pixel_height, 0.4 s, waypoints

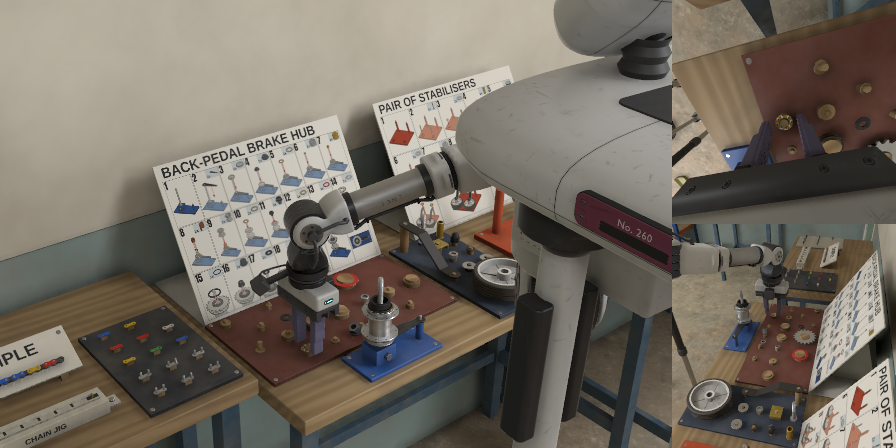R -43 919 1313, 0 100 0, -62 0 78, 36. Camera 948, 0 47 88, 100 -1 0

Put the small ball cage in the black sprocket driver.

R307342023500500500482
